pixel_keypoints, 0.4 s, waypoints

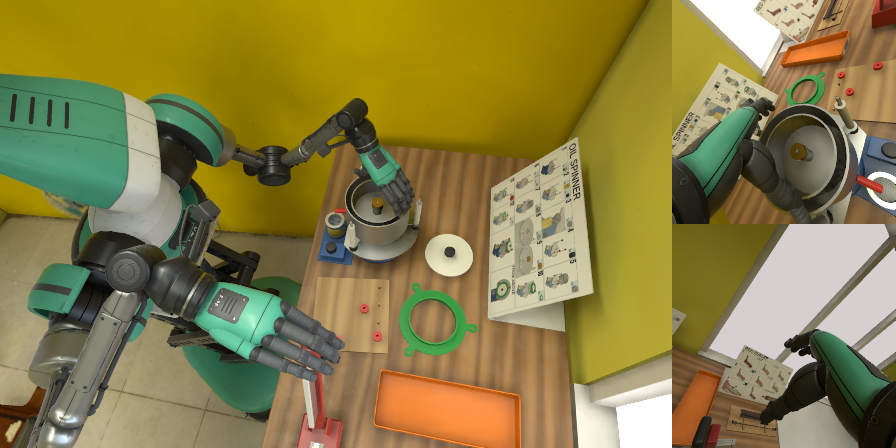R -47 152 563, 53 58 62, 76 1 -65, 96, tips 15 -12 123, 21 106 124, 4 106 125, -13 107 122, -28 104 102. L 107 -76 1080, 9 49 87, -62 -66 44, 96, tips 15 36 107, 21 -129 107, 4 -130 109, -13 -129 106, -31 -120 89. Base. Camera 1129, -8 -50 -86

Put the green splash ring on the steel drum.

L545413468529437470563478471t500493506i500504503m499504503r500504504l502500500 B500500500
